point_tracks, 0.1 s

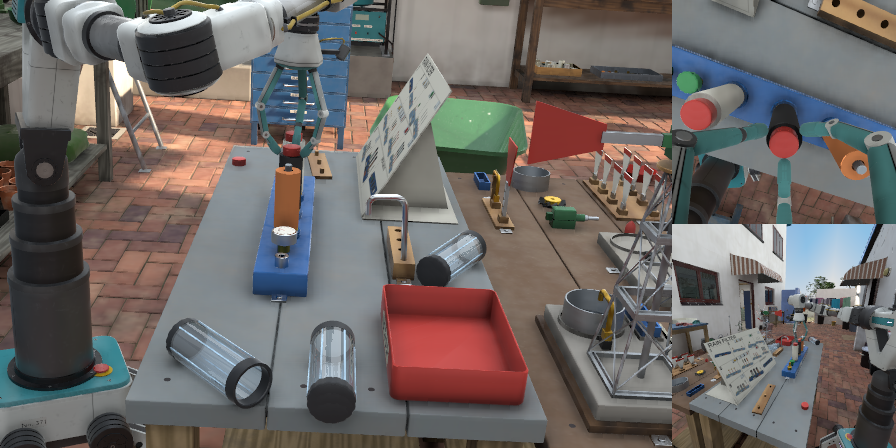R -77 -135 1471, -9 93 35, -16 33 -93, 40, tips 0 -26 199, 23 13 199, -23 14 199. Base. Camera 574, 6 -93 -36
0: (296.2, 79.1, 1.429)
1: (295.0, 142.4, 1.499)
2: (287.7, 150.8, 1.443)
3: (0.000, -0.026, 0.199)
4: (0.023, 0.013, 0.199)
5: (-0.023, 0.014, 0.199)
base: (0.000, 0.000, 0.000)

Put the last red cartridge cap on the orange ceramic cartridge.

0: (296.2, 79.0, 1.429)
1: (295.1, 142.1, 1.500)
2: (287.5, 150.9, 1.441)
3: (0.000, -0.028, 0.200)
4: (0.024, 0.014, 0.199)
5: (-0.024, 0.015, 0.199)
